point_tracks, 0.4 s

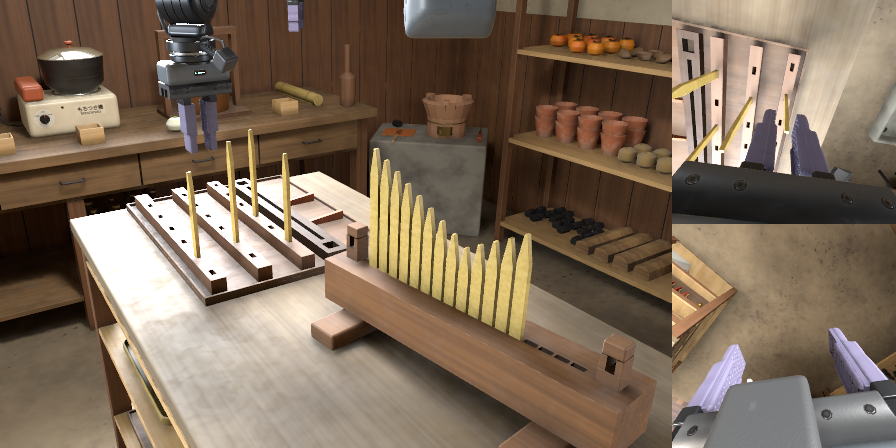R -116 -581 1855, 1 92 39, 9 -39 92, 94. L -206 -125 963, 1 92 38, -85 21 -48, 20. Base. Camera 1376, -1 -92 -39
0: (294.2, -18.9, 1.809)
1: (292.7, 26.9, 1.803)
2: (298.3, 23.0, 1.908)
10: (192.0, 60.8, 0.918)
11: (187.3, 143.2, 0.954)
12: (212.3, 139.3, 0.973)
base: (0.000, 0.000, 0.000)

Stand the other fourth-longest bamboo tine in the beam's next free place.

0: (294.3, -18.8, 1.809)
1: (292.8, 27.0, 1.803)
2: (298.4, 23.1, 1.908)
10: (178.9, 79.2, 0.950)
11: (174.3, 158.0, 0.988)
12: (198.8, 154.0, 1.007)
